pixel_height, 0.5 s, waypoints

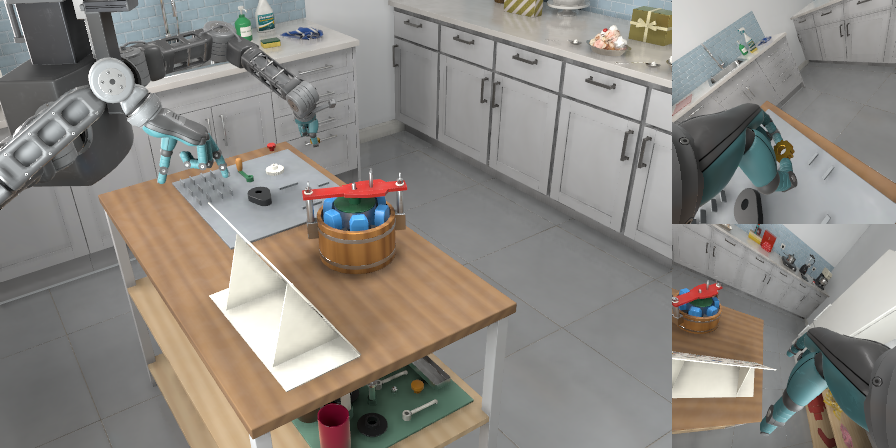R -293 541 1111, 0 100 0, 100 0 9, 72, tips 15 -12 123, 16 105 124, 7 44 75, -10 40 66. L -116 855 1930, 10 99 2, 17 0 -98, 13, tips 18 -27 106, 18 -66 107, 6 -45 63, -10 -43 56. Base. Camera 1035, -3 51 86, 100 6 0

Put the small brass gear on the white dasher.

R193174493500500500499t500500500i500500500m500500500r500500499 L324151205501539500498t499500500i500503499m500501504r500501503 B500499500
